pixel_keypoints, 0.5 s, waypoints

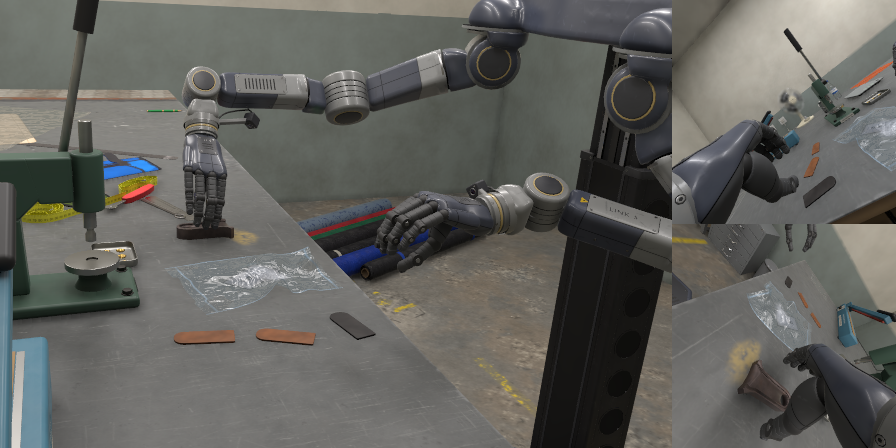R -242 -21 1302, -23 94 25, 41 32 -85, 95, tips 15 -7 124, 21 101 125, 4 104 125, -12 104 122, -27 100 105. L 84 40 1000, -70 71 -2, 62 62 48, 34, tips 15 -22 125, 21 -71 125, 4 -71 125, -12 -72 122, -28 -74 109. Camera 463, 6 -94 -32

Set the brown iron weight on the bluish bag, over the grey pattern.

R377406504363490493374510518t500518501i500482500m500479500r500480500l500485505 L617452500t500500500i500500501m500500500r500500500l500500500
